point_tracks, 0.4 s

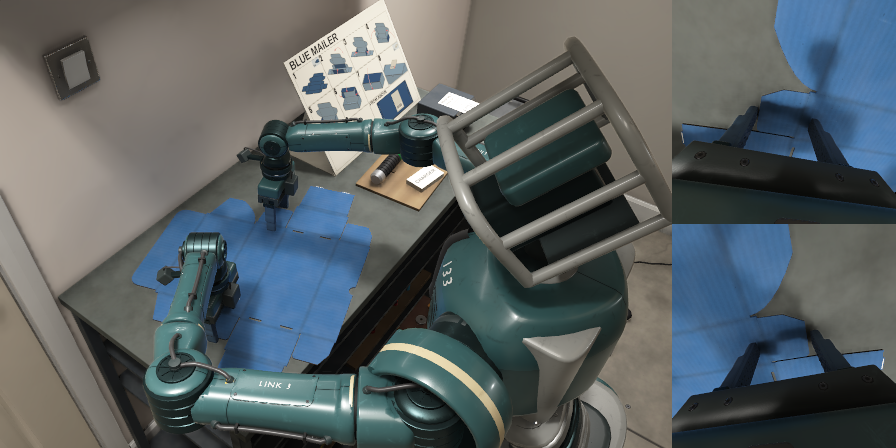R -133 -23 1389, -4 73 68, 28 -64 71, 72. L -223 186 1178, -1 68 74, 29 -70 65, 71. Base. Camera 979, 1 -71 -70
0: (275.5, 171.7, 1.308)
1: (269.7, 226.1, 1.357)
2: (283.7, 200.8, 1.422)
10: (211.4, 281.2, 1.090)
11: (229.7, 300.1, 1.208)
12: (210.4, 338.0, 1.149)
base: (0.000, 0.000, 0.000)

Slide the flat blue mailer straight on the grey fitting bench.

0: (273.5, 176.7, 1.303)
1: (267.7, 231.4, 1.350)
2: (281.9, 206.4, 1.416)
10: (214.6, 277.0, 1.100)
11: (232.6, 295.8, 1.218)
12: (213.7, 333.1, 1.160)
